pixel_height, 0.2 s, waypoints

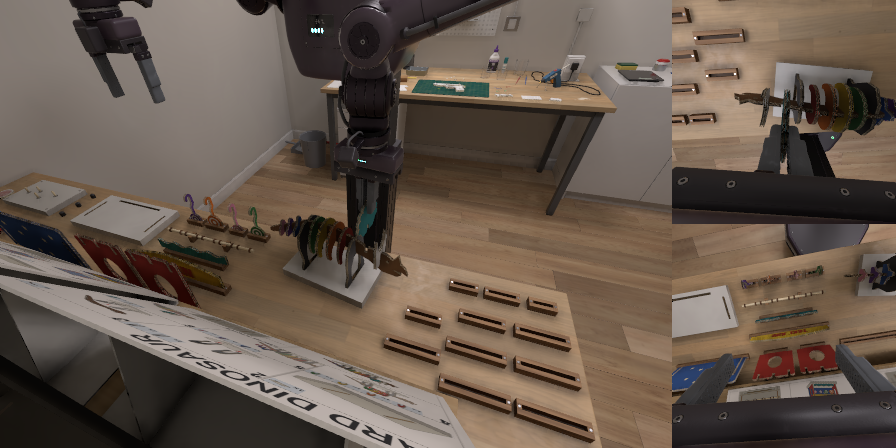R -396 162 620, 0 100 0, 90 0 -44, 110. L 43 347 475, 0 100 0, -87 0 49, 6. Base. Camera 586, -3 64 77, 100 5 0

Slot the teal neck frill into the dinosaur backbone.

R135092424 L366205239500500501494 B500500500
